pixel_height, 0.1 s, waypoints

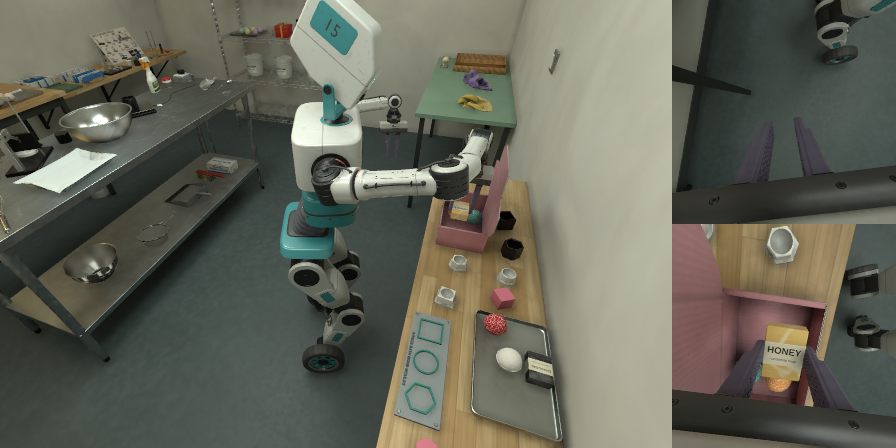R 420 723 919, 0 100 0, -94 0 34, 55. L 257 822 1478, 0 98 -21, -100 -1 -2, 30. Base. Camera 852, -2 65 76, 100 3 0

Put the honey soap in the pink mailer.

R458213100500499500490 L391155030500500500500 B500500499
